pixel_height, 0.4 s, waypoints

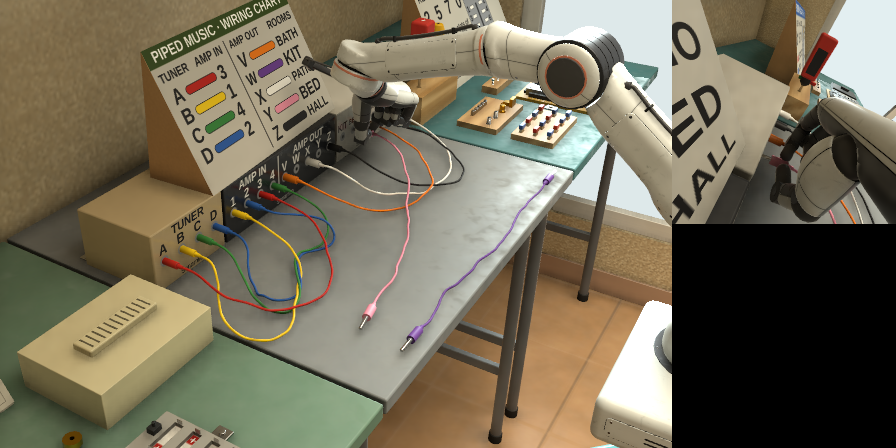R 75 754 1588, -9 97 24, 55 -15 82, 0, tips 24 52 154, 26 80 157, 9 64 90, -14 61 80, -31 60 73. Base. Camera 800, 0 52 85, 100 0 0

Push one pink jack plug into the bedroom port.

R367135045500500500500t504518491i504482489m500500500r499500500l501500500 B500500500
